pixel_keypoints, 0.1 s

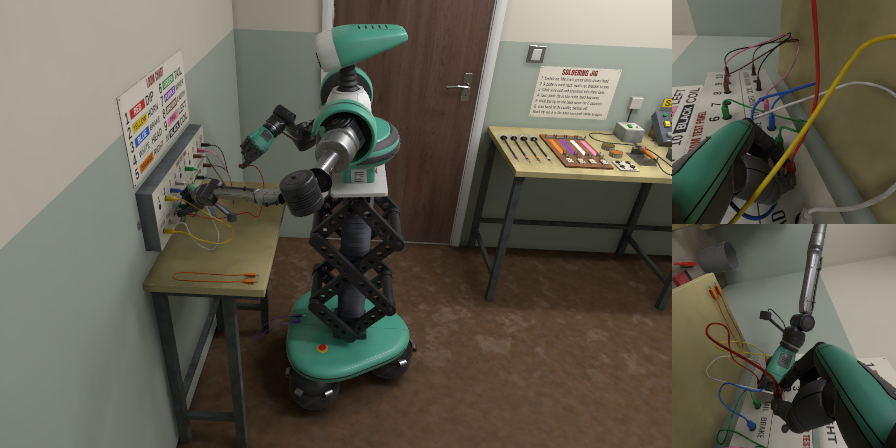R -306 -199 1690, -71 66 24, -1 33 -94, 0, tips 16 36 123, 16 56 125, 6 45 62, -10 43 56, -22 42 51. L -495 -37 1635, -78 51 36, -6 52 -85, 0, tips 14 -37 124, 17 -57 126, 6 -45 63, -10 -43 56, -22 -42 50. Base. Camera 1768, 4 -85 -52

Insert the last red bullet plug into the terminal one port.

R432372500t504525488i504475488m500499501r500500500l500500500 L372453501345484500347479500t504470486i505531484m500500500r499500500l500500500 B500500500
